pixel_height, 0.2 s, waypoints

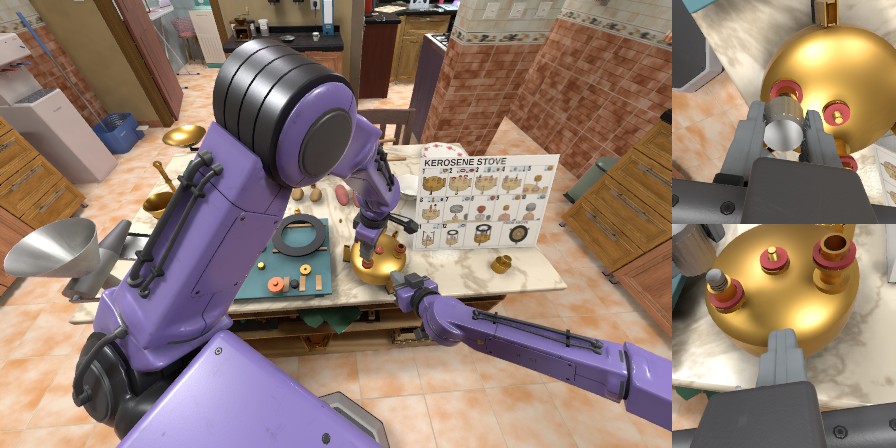R 166 608 334, -27 57 78, 95 0 32, 0. L 89 551 386, 0 100 0, 51 0 86, 31. Base. Head 31 49. Camera 702, 0 75 66, 100 0 0

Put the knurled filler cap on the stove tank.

R395277091499500500500 L369249147500491500491 B500500500 E499500
